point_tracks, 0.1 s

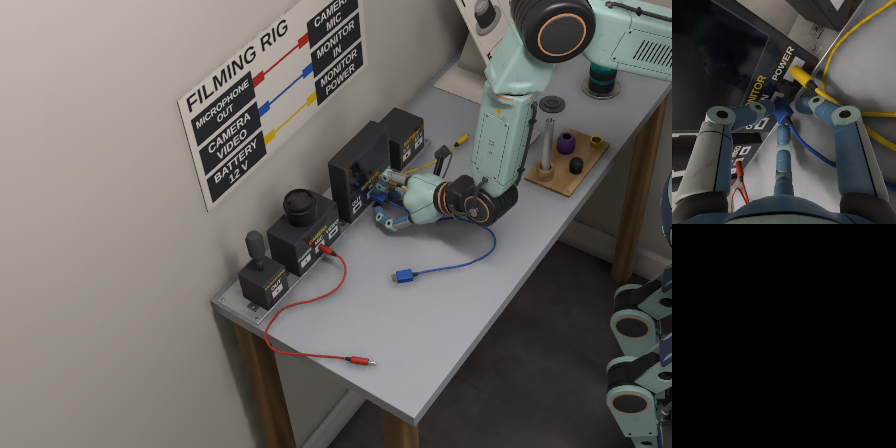R 90 -48 1783, -66 -2 75, 45 78 43, 30, tips 0 -21 145, 21 11 146, -21 12 146. Base. Camera 1309, -9 -68 -73
0: (430.6, 197.6, 1.693)
1: (377.6, 186.8, 1.772)
2: (389.1, 207.9, 1.793)
3: (0.000, -0.021, 0.145)
4: (0.021, 0.011, 0.146)
5: (-0.021, 0.012, 0.146)
base: (0.000, 0.000, 0.000)

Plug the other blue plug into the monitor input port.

0: (431.4, 199.1, 1.694)
1: (377.7, 186.8, 1.772)
2: (389.8, 209.7, 1.795)
3: (0.000, -0.023, 0.147)
4: (0.022, 0.016, 0.147)
